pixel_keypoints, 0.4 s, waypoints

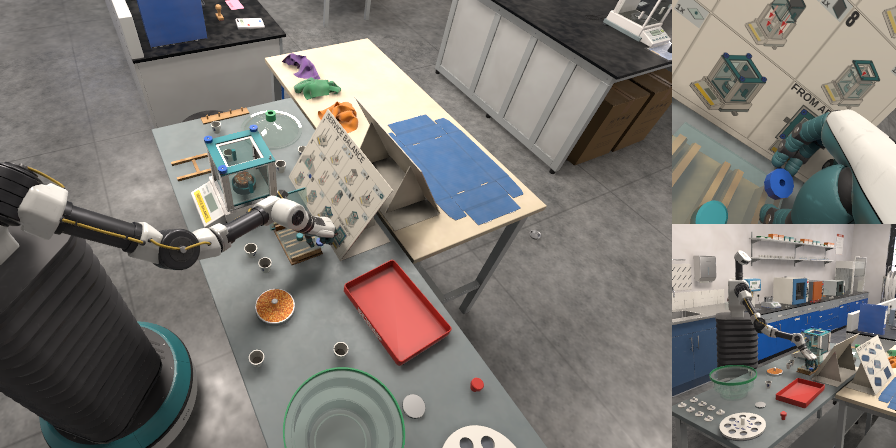R -52 55 1354, -6 64 77, 89 -31 32, 34, tips 15 22 124, 24 71 125, 6 71 125, -10 41 63, -22 40 56. Base. Camera 1123, 6 -64 -76

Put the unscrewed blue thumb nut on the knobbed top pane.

R484484491474525491492516493t500495500i500503500m500503500r500499502l500500502 B500500500
